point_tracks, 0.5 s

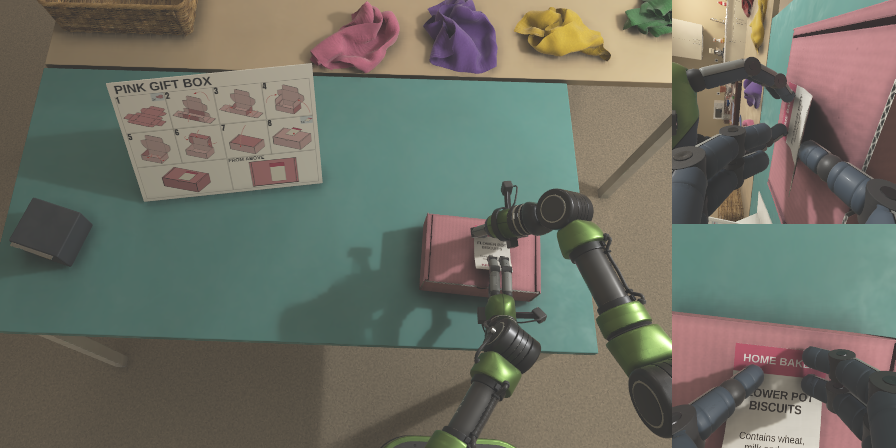R 340 18 1291, 3 15 99, 99 -11 -1, 28, tips 0 -24 146, 12 22 147, -12 20 147. L 327 90 1241, 10 -75 65, 4 66 75, 20, tips 0 20 146, 12 -18 147, -12 -18 146. Base. Camera 1309, 0 -36 -93
0: (508.8, 222.9, 1.172)
1: (483.2, 232.6, 1.291)
2: (505.7, 230.2, 1.290)
3: (0.000, -0.024, 0.146)
4: (0.012, 0.022, 0.147)
5: (-0.012, 0.020, 0.147)
10: (499.0, 317.0, 1.163)
11: (493.1, 273.0, 1.256)
12: (496.1, 261.1, 1.226)
13: (0.000, 0.020, 0.146)
14: (0.012, -0.018, 0.147)
15: (-0.012, -0.018, 0.146)
base: (0.000, 0.000, 0.000)

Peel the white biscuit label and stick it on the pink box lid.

0: (507.3, 224.6, 1.178)
1: (481.4, 234.2, 1.297)
2: (505.0, 231.7, 1.296)
3: (0.000, -0.026, 0.146)
4: (0.012, 0.023, 0.147)
5: (-0.012, 0.022, 0.147)
10: (500.0, 314.0, 1.157)
11: (492.8, 273.5, 1.256)
12: (495.9, 260.0, 1.227)
13: (0.000, 0.021, 0.146)
